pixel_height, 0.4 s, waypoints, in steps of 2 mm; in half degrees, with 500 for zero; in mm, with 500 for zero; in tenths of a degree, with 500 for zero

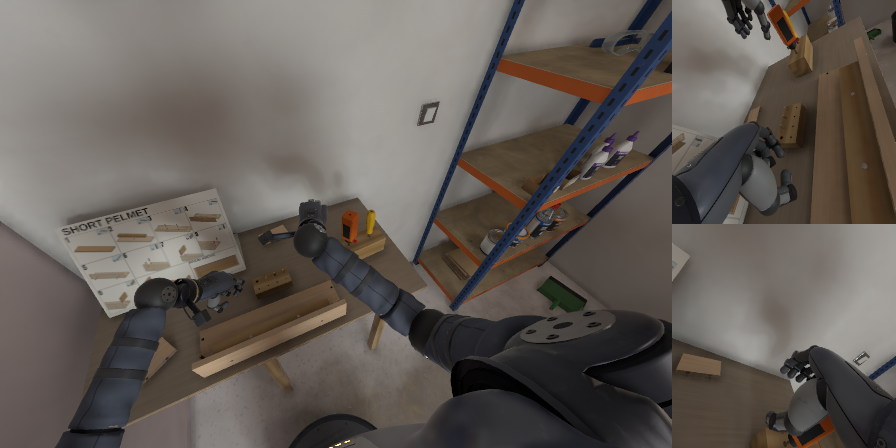R -81 529 507, -3 91 42, -6 -42 90, 58, tips 15 10 124, 21 83 125, 4 84 125, -12 84 122, -27 86 109. L -299 656 325, 1 100 2, -52 2 -85, 9, tips 17 -30 106, 18 -64 108, 7 -44 74, -10 -41 66, -21 -39 60. Base. Camera 1603, 0 72 69, 100 0 0

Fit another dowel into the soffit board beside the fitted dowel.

R308223537500500500501t499499500i500499500m500500500r500500500 L261270465498515502501t500500500i500500500m500500499r500500500l500500500 B500500500
